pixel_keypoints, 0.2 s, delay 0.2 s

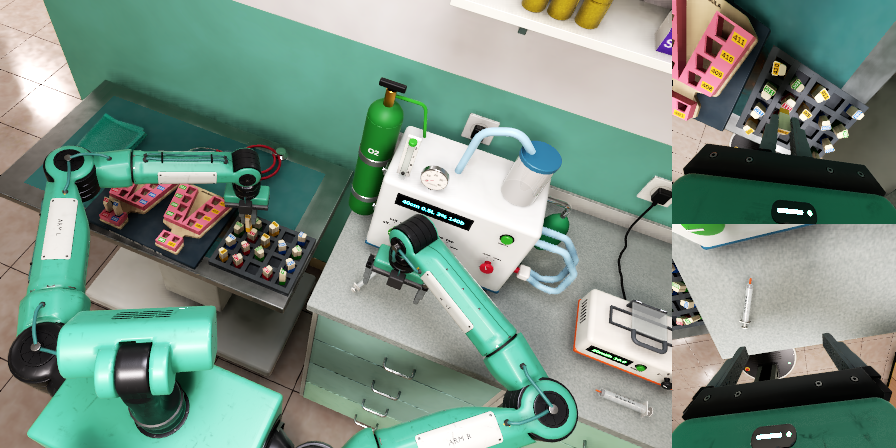R 126 145 1138, -11 58 81, 93 36 -13, 110. L -238 -15 1372, -11 58 81, 99 8 7, 17. Camera 1248, 11 -58 -81

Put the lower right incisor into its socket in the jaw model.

R566553500528578500581610500 L363452483372496483362493485
